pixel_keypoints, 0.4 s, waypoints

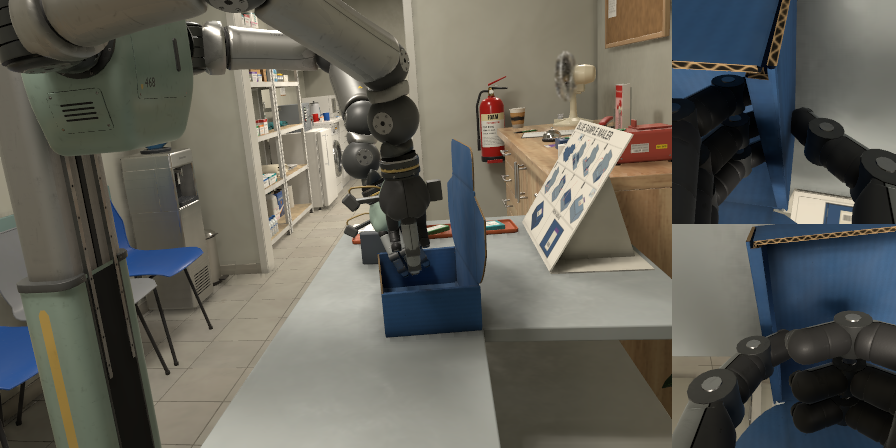R 124 65 909, 17 94 28, 4 -29 96, 0, tips 0 0 145, 23 11 108, 0 11 108, -23 11 108. L 156 80 1137, 46 89 6, 16 -15 98, 5, tips 0 12 144, 23 -12 144, 0 -11 147, -23 -9 145. Base. Camera 393, -10 -97 -22

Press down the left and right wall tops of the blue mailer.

R566456499577567499576559499t500500500i500500500m500500501r500500500 L550479500577557497576560502t500490496i500508497m500504498r500511494
